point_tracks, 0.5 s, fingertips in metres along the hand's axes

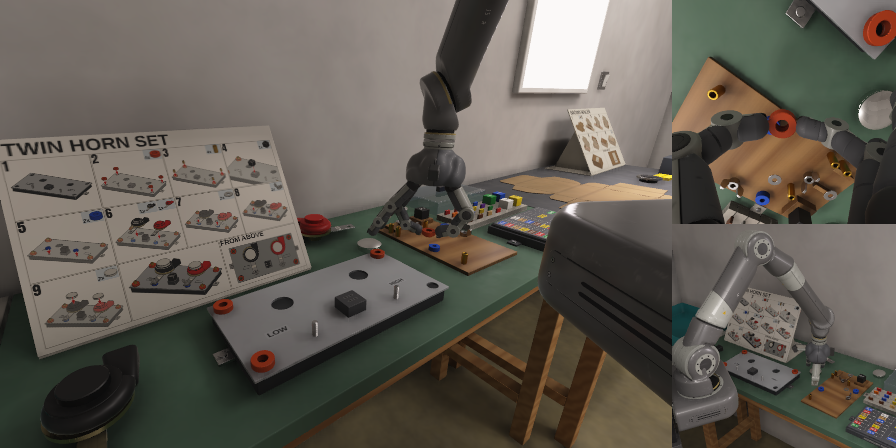R 191 21 717, -5 96 27, -93 -14 33, 24, tips 0 -26 157, 30 109 169, 0 21 160, -30 107 170. Camera 327, 0 -93 -36
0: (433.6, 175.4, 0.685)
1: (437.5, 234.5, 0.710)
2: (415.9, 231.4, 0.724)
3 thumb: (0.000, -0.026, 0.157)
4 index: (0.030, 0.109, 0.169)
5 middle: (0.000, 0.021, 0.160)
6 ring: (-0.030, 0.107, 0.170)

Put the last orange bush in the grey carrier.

0: (444.3, 190.6, 0.578)
1: (435.8, 259.4, 0.602)
2: (425.8, 252.6, 0.628)
3 thumb: (0.000, -0.024, 0.157)
4 index: (0.030, 0.106, 0.170)
5 middle: (0.000, 0.017, 0.158)
6 ring: (-0.030, 0.105, 0.171)
